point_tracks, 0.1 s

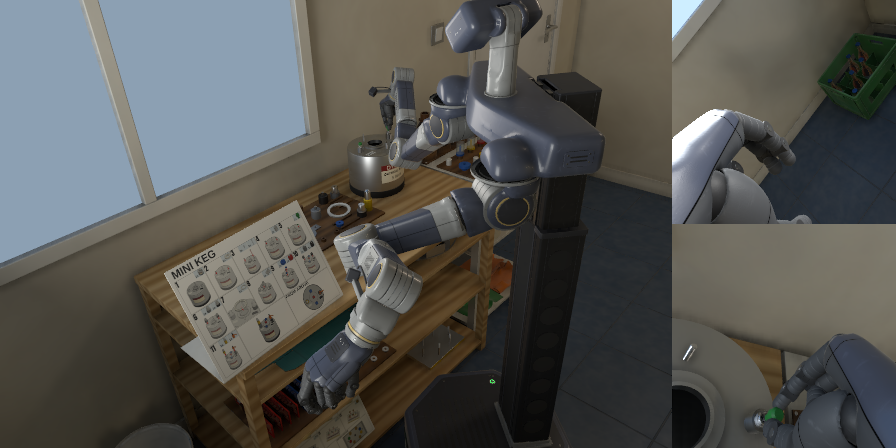R 195 -370 2023, 9 85 52, -31 -47 82, 2, tips 16 34 124, 16 57 125, 7 45 63, -10 42 56, -22 42 51. L -5 292 908, 9 85 52, 93 -26 27, 45, tips 15 -17 124, 24 -76 126, 7 -77 125, -10 -40 66, -21 -39 60. Base. Camera 979, -8 -85 -52
0: (385.8, 93.2, 1.960)
1: (388.2, 125.3, 2.014)
2: (385.9, 123.4, 2.032)
3: (0.016, 0.034, 0.124)
4: (0.016, 0.057, 0.125)
5: (0.007, 0.045, 0.063)
6: (-0.010, 0.042, 0.056)
7: (-0.022, 0.042, 0.051)
10: (325.3, 343.9, 0.846)
11: (349.8, 389.5, 0.917)
12: (314.2, 402.8, 0.900)
13: (0.015, -0.017, 0.124)
14: (0.024, -0.076, 0.126)
15: (0.007, -0.077, 0.125)
16: (-0.010, -0.040, 0.066)
17: (-0.021, -0.039, 0.060)
base: (0.000, 0.000, 0.000)

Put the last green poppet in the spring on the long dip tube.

0: (385.7, 95.6, 1.965)
1: (388.0, 127.5, 2.019)
2: (385.9, 125.7, 2.036)
3: (0.017, 0.045, 0.121)
4: (0.018, 0.048, 0.121)
5: (0.007, 0.045, 0.062)
6: (-0.011, 0.043, 0.056)
10: (325.2, 344.0, 0.846)
11: (349.6, 389.5, 0.917)
12: (314.1, 402.8, 0.900)
16: (-0.010, -0.041, 0.065)
17: (-0.021, -0.040, 0.060)
